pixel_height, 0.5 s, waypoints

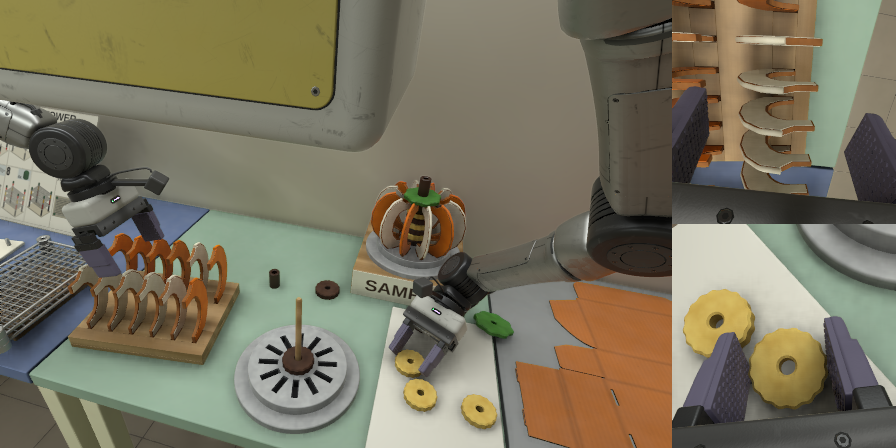R 162 543 467, -58 57 -58, -71 0 70, 52. L -308 381 520, 33 94 -9, -26 0 -97, 94. Base. Camera 577, 3 52 86, 100 -6 0

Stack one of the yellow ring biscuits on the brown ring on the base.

R397319123499510500490 L130249196 B500500500
